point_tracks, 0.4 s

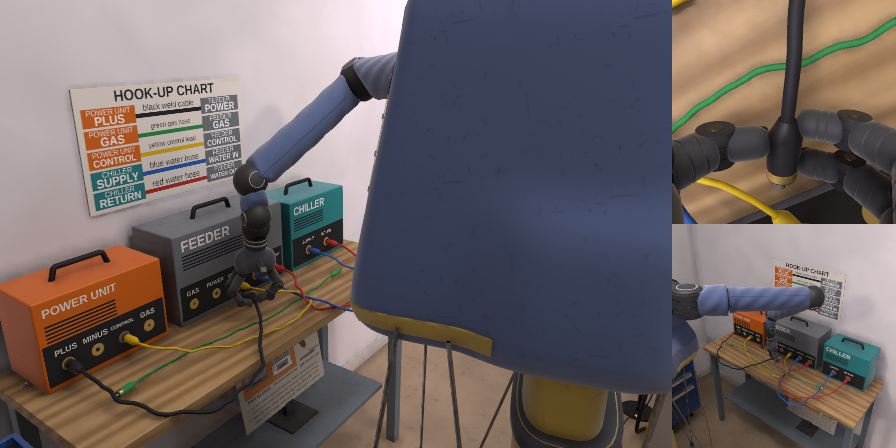R -228 216 1492, -9 89 44, -94 7 -33, 16, tips 0 -20 158, 15 17 160, -15 20 160. Base. Camera 719, -1 -95 -31
0: (254.1, 263.6, 1.439)
1: (259.6, 299.8, 1.498)
2: (246.8, 301.4, 1.486)
3: (0.000, -0.020, 0.158)
4: (0.015, 0.017, 0.160)
5: (-0.015, 0.020, 0.160)
base: (0.000, 0.000, 0.000)

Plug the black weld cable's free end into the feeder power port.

0: (250.8, 248.2, 1.421)
1: (250.3, 284.9, 1.480)
2: (243.4, 286.5, 1.468)
3: (0.000, -0.007, 0.151)
4: (0.015, 0.007, 0.155)
5: (-0.015, 0.009, 0.155)
